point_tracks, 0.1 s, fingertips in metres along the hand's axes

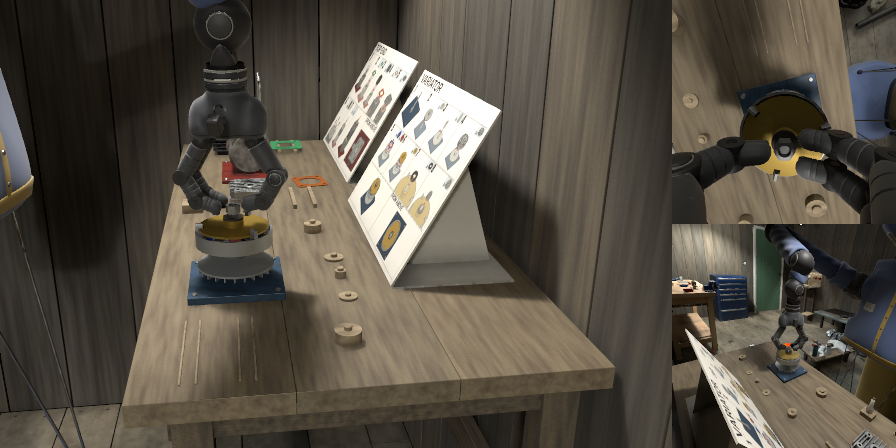R -151 -21 1058, 1 94 34, -99 -5 15, 24, tips 0 -24 158, 15 23 160, -15 23 160. Base. Camera 456, 0 -94 -34
0: (227.8, 127.8, 1.018)
1: (247.1, 209.0, 1.055)
2: (217.8, 207.7, 1.062)
3 thumb: (0.000, -0.024, 0.158)
4 index: (0.015, 0.023, 0.160)
5 middle: (-0.015, 0.023, 0.160)
base: (0.000, 0.000, 0.000)

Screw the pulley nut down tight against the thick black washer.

0: (227.5, 127.8, 1.018)
1: (247.5, 206.9, 1.064)
2: (217.2, 209.7, 1.054)
5 middle: (-0.015, 0.024, 0.160)
